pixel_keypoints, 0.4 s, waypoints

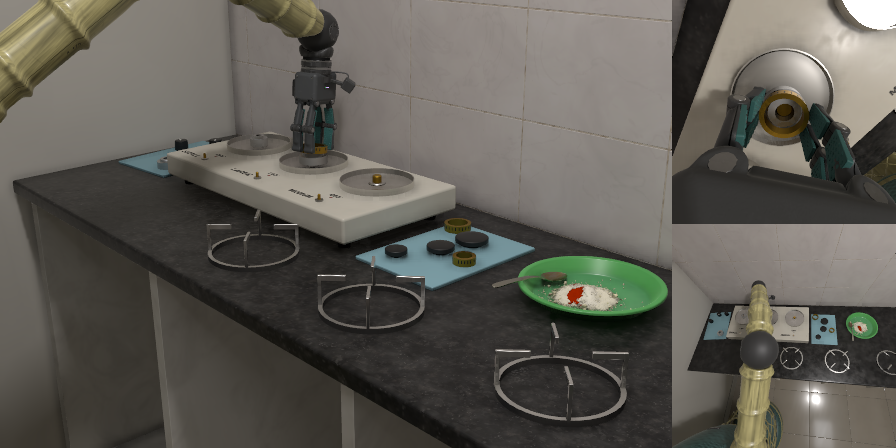R -47 -171 1906, -4 97 24, -55 18 -82, 58. Base. Camera 597, -2 -94 -34

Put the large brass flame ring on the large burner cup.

R474298493485377497466387502 B501500500
